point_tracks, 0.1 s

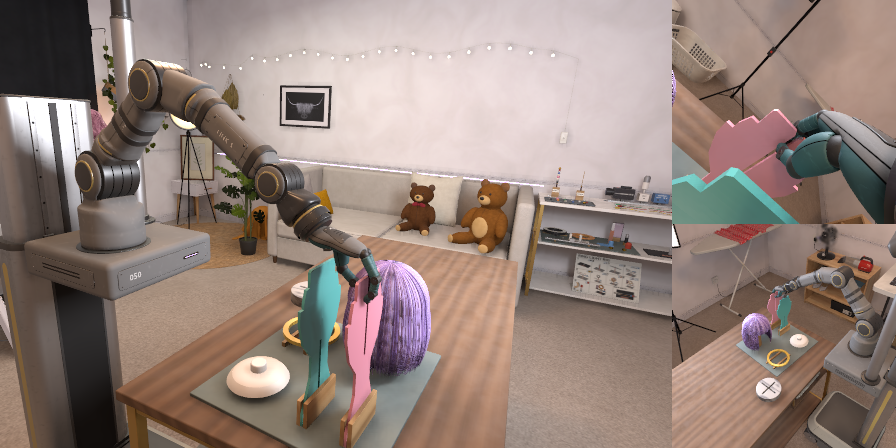R 32 110 628, 13 98 14, 86 -5 -50, 0, tips 18 51 95, 19 62 106, 3 63 105. Base. Camera 522, 5 -97 -25
0: (344.9, 218.0, 0.611)
1: (349.3, 291.9, 0.633)
2: (360.5, 292.4, 0.623)
3: (0.018, 0.051, 0.095)
4: (0.019, 0.062, 0.106)
5: (0.003, 0.063, 0.105)
base: (0.000, 0.000, 0.000)

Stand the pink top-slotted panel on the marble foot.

0: (345.5, 210.5, 0.607)
1: (349.9, 285.1, 0.629)
2: (361.2, 285.5, 0.619)
3: (0.019, 0.057, 0.092)
4: (0.018, 0.062, 0.105)
5: (0.004, 0.059, 0.104)
